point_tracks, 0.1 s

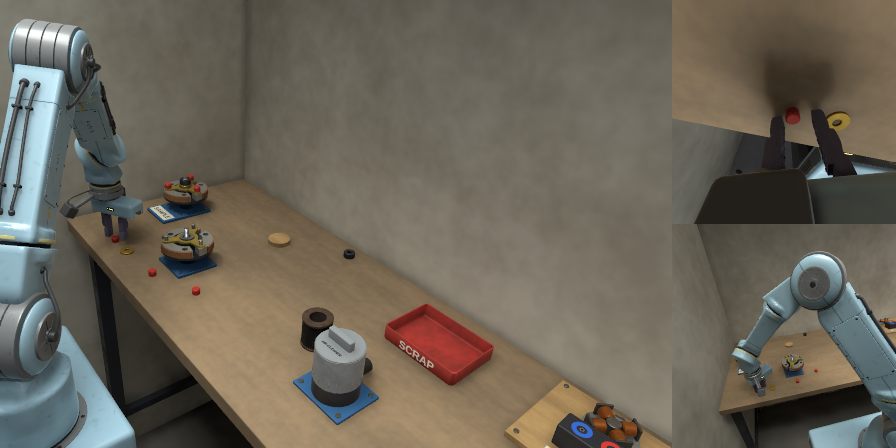R -503 16 1207, -8 89 45, 95 21 -25, 28. Camera 633, 9 -89 -46
0: (104.0, 180.6, 1.152)
1: (100.9, 227.9, 1.212)
2: (119.0, 232.5, 1.201)

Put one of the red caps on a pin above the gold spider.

0: (104.8, 184.2, 1.156)
1: (101.7, 231.1, 1.216)
2: (119.7, 235.7, 1.204)
